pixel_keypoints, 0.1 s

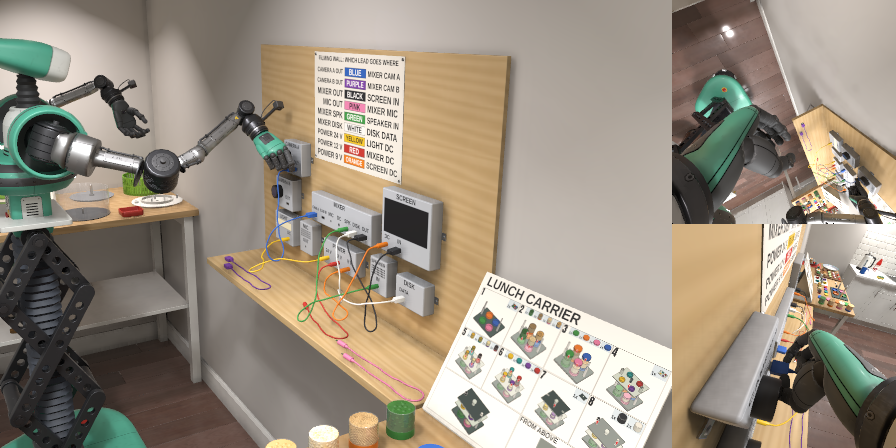R -137 -155 2009, 40 82 40, 43 22 -87, 7, tips 13 32 107, 18 62 110, 6 46 62, -10 43 56, -22 42 51. L -670 -344 2375, 78 36 -51, 5 -85 -52, 20, tips 15 -29 124, 21 -64 125, 4 -65 125, -12 -65 122, -28 -67 109. Base. Camera 737, 1 -96 -28

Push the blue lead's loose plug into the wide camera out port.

R438368504454420502457421506t507524485i506473481m500500500r500500500l500500500 L289338501310343500311363502t500500500i500500500m500500500r500500500l500500500 B500500500
